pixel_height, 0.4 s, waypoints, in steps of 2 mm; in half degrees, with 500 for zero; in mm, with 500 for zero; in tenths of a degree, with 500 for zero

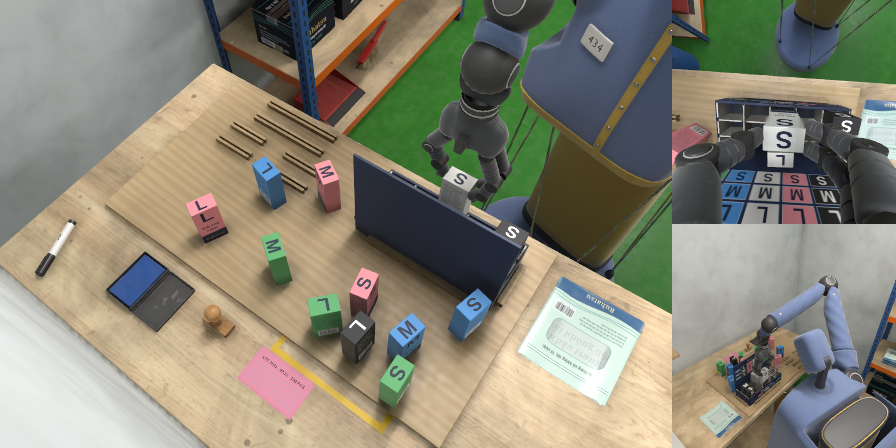R 185 814 574, 0 100 0, 80 0 -59, 49, tips 0 -36 177, 15 35 178, -15 35 178. Base. Camera 1916, -4 86 51, 100 5 0

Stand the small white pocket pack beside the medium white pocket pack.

R457181542500500500485t500507499i500493499m500493499 B500500500
